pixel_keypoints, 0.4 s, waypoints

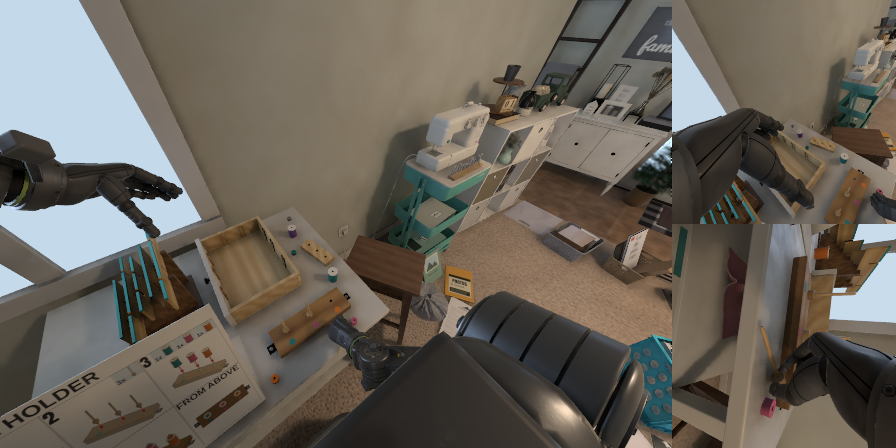R 23 309 685, 19 5 98, -96 -18 19, 5, tips 13 26 104, 14 51 105, 5 37 58, -8 34 52, -17 33 47. L -271 -23 358, 49 56 67, 18 68 -71, 81, tips 13 10 103, 18 -89 104, 3 -90 105, -11 -90 102, -24 -88 86. Base. Head -34 44. Camera 715, 0 -72 -69

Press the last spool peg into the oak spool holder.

R499670446510643457505641454t502517494i502483494m500500497r500500497l500501497 L233389500i500500500m500500500 B500500500
